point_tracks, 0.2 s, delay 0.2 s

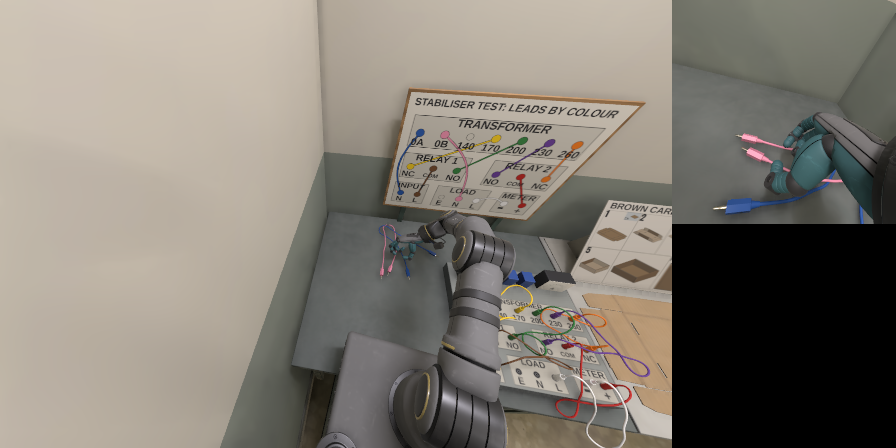R 232 123 827, -24 88 40, -87 -38 31, 13, tips 15 22 91, 14 57 92, 6 37 63. Base. Camera 763, 0 -64 -77
0: (409.9, 227.8, 0.779)
1: (402.1, 258.1, 0.822)
2: (393.5, 254.3, 0.832)
3: (0.015, 0.022, 0.091)
4: (0.014, 0.057, 0.092)
5: (0.006, 0.037, 0.063)
base: (0.000, 0.000, 0.000)

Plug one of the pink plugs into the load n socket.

0: (403.4, 236.6, 0.785)
1: (396.5, 266.4, 0.828)
2: (388.0, 262.8, 0.838)
4: (0.014, 0.058, 0.091)
